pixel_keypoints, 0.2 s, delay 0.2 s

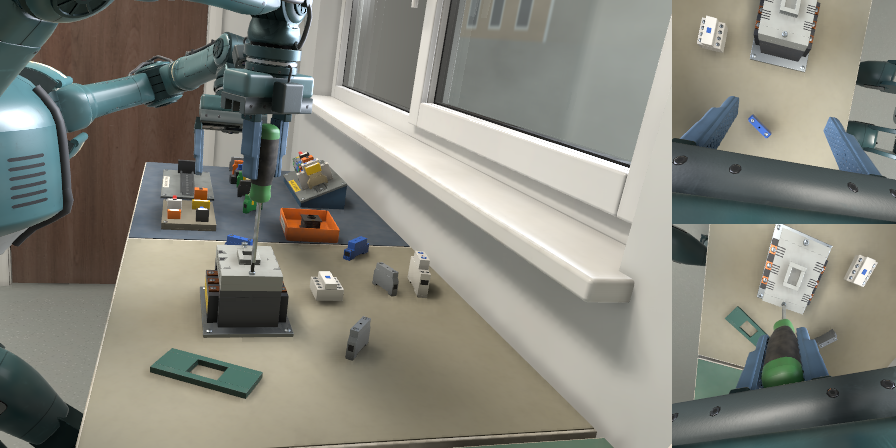R -95 -73 768, -13 95 30, 68 -14 72, 29. L -176 -92 1001, 0 99 -17, -96 -5 -26, 96. Base. Camera 402, 12 -95 -29

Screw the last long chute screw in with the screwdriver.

R435251497422395507431392485 L398316500
